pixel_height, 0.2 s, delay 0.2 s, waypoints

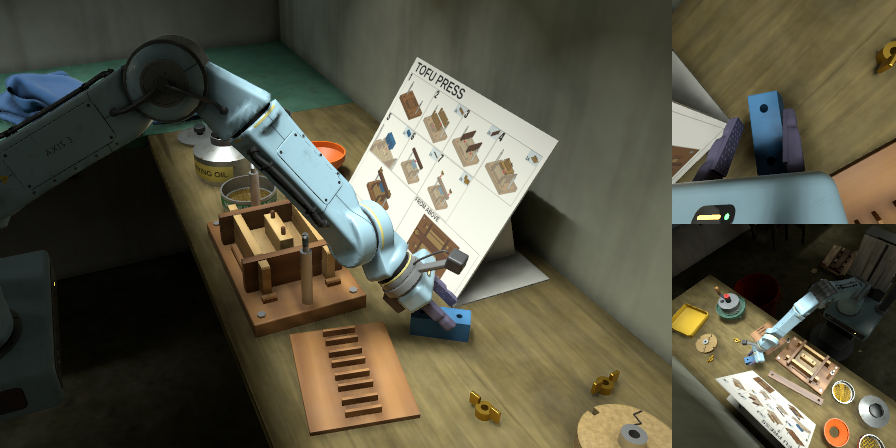R 165 626 716, 69 71 -14, -20 0 -98, 48. Camera 669, 0 54 84, 100 0 0

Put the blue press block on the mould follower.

R444324030500500500500
